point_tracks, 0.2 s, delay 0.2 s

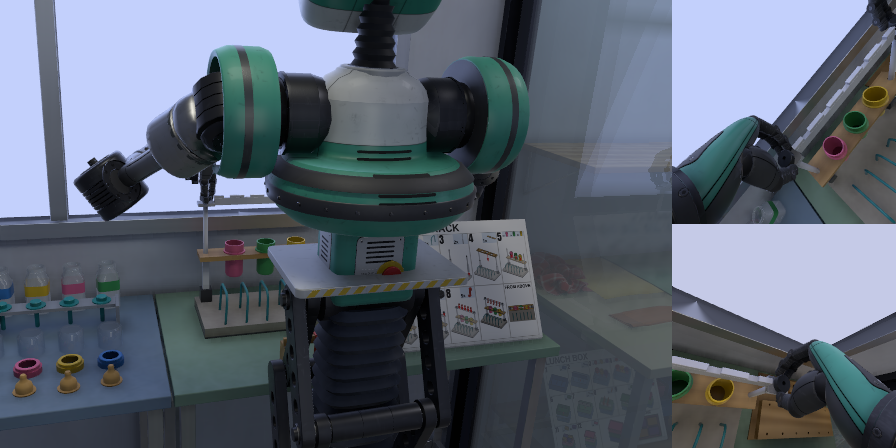R -31 -80 1656, -5 95 31, -1 -31 95, 20, tips 7 29 124, 24 62 125, 7 67 125, -10 43 56, -22 42 51. L -313 -65 1558, -6 95 31, 0 31 -95, 21, tips 18 -29 124, 23 -65 126, 6 -65 126, -10 -43 57, -22 -42 52. Base. Camera 724, 6 -95 -31
0: (325.0, 145.4, 1.618)
1: (322.6, 193.9, 1.636)
2: (322.8, 189.7, 1.675)
3: (0.007, 0.029, 0.124)
4: (0.024, 0.062, 0.125)
5: (0.007, 0.067, 0.125)
6: (-0.010, 0.043, 0.056)
7: (-0.022, 0.042, 0.051)
10: (204.6, 146.6, 1.521)
11: (203.2, 198.2, 1.538)
12: (206.5, 193.6, 1.577)
13: (0.018, -0.029, 0.124)
14: (0.023, -0.065, 0.126)
15: (0.006, -0.065, 0.126)
16: (-0.010, -0.043, 0.057)
17: (-0.022, -0.042, 0.052)
base: (0.000, 0.000, 0.000)

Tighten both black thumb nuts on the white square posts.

0: (325.2, 145.2, 1.620)
1: (325.6, 194.2, 1.634)
2: (320.4, 189.2, 1.678)
3: (0.007, 0.025, 0.123)
4: (0.024, 0.068, 0.125)
5: (0.007, 0.072, 0.125)
6: (-0.010, 0.044, 0.055)
7: (-0.021, 0.042, 0.051)
10: (204.9, 146.8, 1.521)
11: (206.3, 198.9, 1.535)
12: (204.1, 193.5, 1.580)
13: (0.018, -0.025, 0.124)
14: (0.023, -0.071, 0.125)
15: (0.006, -0.071, 0.126)
16: (-0.010, -0.043, 0.058)
17: (-0.022, -0.041, 0.053)
